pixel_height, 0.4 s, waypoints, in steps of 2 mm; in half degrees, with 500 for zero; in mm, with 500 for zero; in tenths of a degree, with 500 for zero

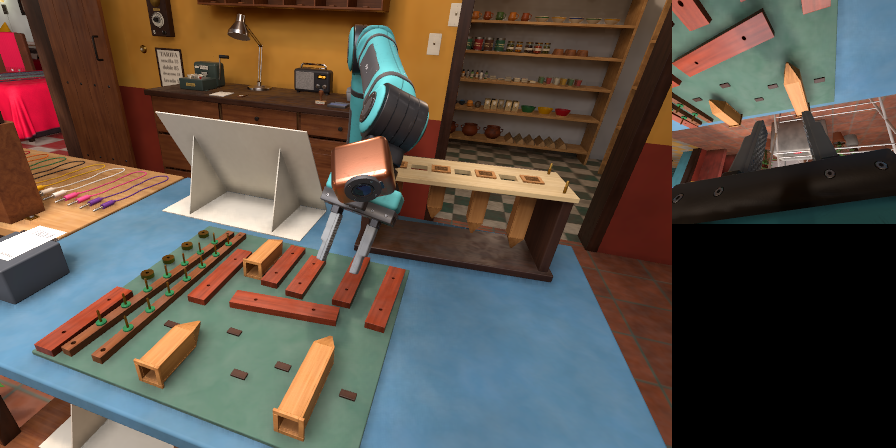R 19 301 458, -32 84 -44, 90 13 -42, 43. Base. Camera 1248, 2 47 88, 100 -4 0

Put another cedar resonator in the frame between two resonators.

R313354424510489480500 B500500500
